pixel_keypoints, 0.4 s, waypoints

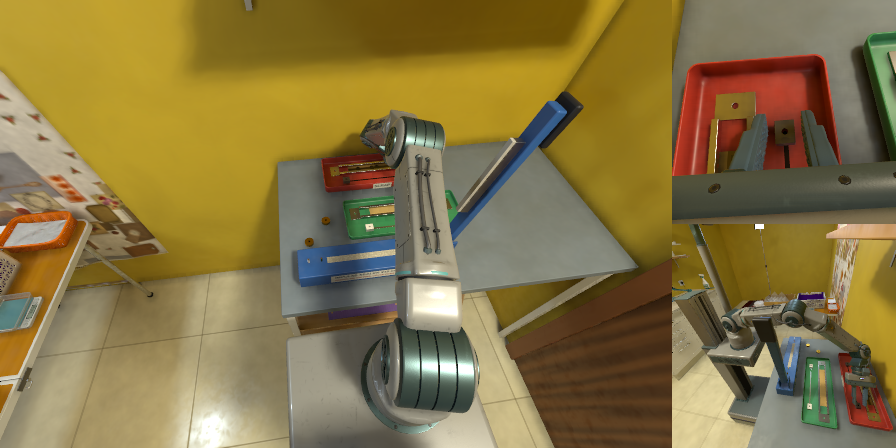R 272 -201 1033, 70 34 63, 14 80 -59, 30. Base. Head -8 54. Camera 759, 0 -59 -81

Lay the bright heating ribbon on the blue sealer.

R563393436581411444586430436 B500500500 E501498
